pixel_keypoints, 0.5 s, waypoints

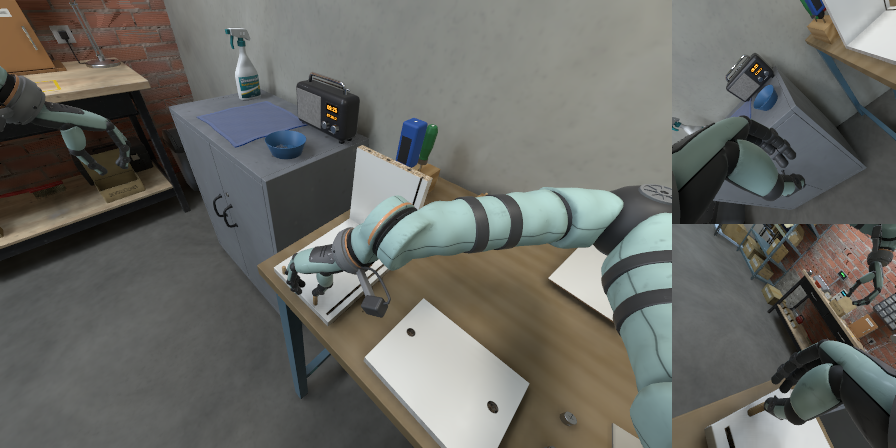R -48 111 447, -15 69 71, -95 -30 9, 15, tips 12 26 104, 20 53 105, 5 53 105. L -397 -104 462, -5 73 68, -57 53 -62, 18, tips 13 -24 105, 20 -55 105, 6 -55 105. Base. Head -14 32. Camera 442, 5 -73 -68

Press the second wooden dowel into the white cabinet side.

R478542535483610527462599528t500500500i500500500m500500500 L232302500266416504286406497t500500499i500501500m500500500 B500500500
